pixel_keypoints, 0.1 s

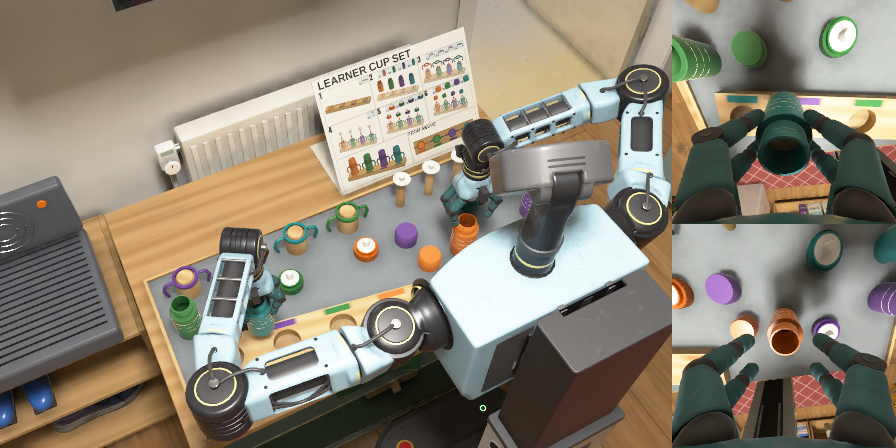R 291 -30 1553, 3 59 81, 95 -26 15, 59, tips 19 -38 131, 19 38 131, -19 38 131, -19 -37 131. L -161 167 1438, 3 58 81, 95 -28 16, 38, tips 19 27 130, 19 -27 131, -19 -28 131, -19 28 131. Base. Camera 1403, -3 -59 -81

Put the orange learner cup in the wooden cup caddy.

R638426500613486500648471500t500500500i500500500r500500500 L389606490408647489388656491t500487496i500523493m500523492r500477493 B500500500
